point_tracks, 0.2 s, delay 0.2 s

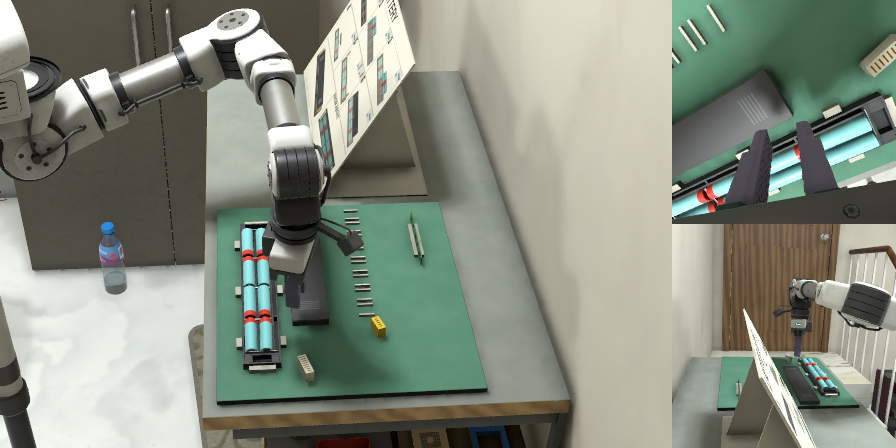R -59 99 1535, -3 74 67, -21 65 -73, 22. Camera 1115, 2 -78 -63
0: (294.8, 230.0, 1.455)
1: (298.2, 281.1, 1.551)
2: (291.2, 301.3, 1.520)

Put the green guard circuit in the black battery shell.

0: (352.5, 194.8, 1.522)
1: (359.2, 250.2, 1.611)
2: (339.2, 262.6, 1.588)
